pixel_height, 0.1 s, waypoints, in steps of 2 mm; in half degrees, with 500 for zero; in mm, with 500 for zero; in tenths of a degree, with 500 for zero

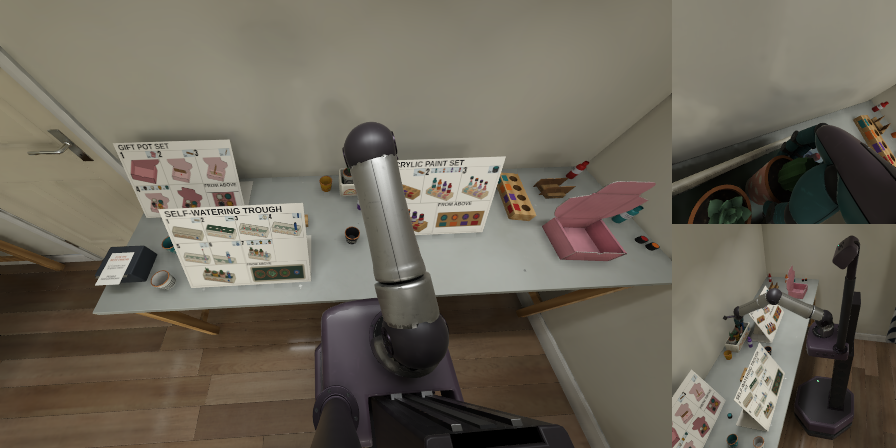R 193 678 721, 0 100 -1, 78 1 62, 46, tips 15 15 124, 24 76 125, 6 76 125, -10 42 56, -22 42 51. Base. Camera 1589, 0 84 55, 100 0 0

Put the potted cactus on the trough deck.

R379170451500499500486t501521496i499489498m500489497r501499501l501499500 B500500500
